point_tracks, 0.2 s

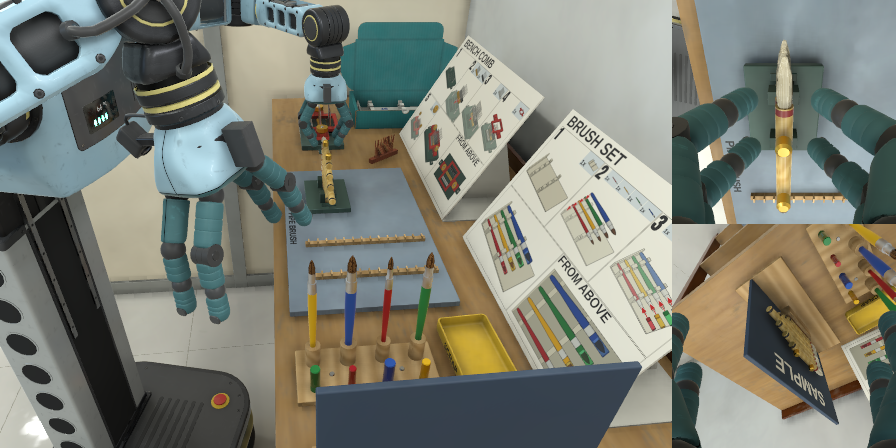R -79 26 447, 24 82 52, 46 -57 68, 112, tips 19 -66 131, 19 66 131, -19 66 131, -19 -66 131. L -23 -183 1044, -2 82 58, 99 -4 9, 31, tips 19 24 131, 19 -24 131, -19 -24 131, -19 24 131. Base. Camera 583, 2 -82 -57
0: (194.9, 128.5, 0.384)
1: (199.3, 301.7, 0.402)
2: (285.8, 210.9, 0.491)
3: (0.019, -0.066, 0.131)
4: (0.019, 0.066, 0.131)
5: (-0.019, 0.066, 0.131)
6: (-0.019, -0.066, 0.131)
10: (324.4, 78.7, 0.975)
11: (336.3, 134.9, 1.047)
12: (311.8, 135.6, 1.042)
13: (0.019, 0.024, 0.131)
14: (0.019, -0.024, 0.131)
15: (-0.019, -0.024, 0.131)
16: (-0.019, 0.024, 0.131)
base: (0.000, 0.000, 0.000)

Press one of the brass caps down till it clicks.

0: (194.9, 128.6, 0.384)
1: (199.5, 301.8, 0.402)
2: (285.9, 210.9, 0.491)
10: (324.8, 98.9, 0.984)
11: (336.7, 153.3, 1.055)
12: (312.5, 154.1, 1.051)
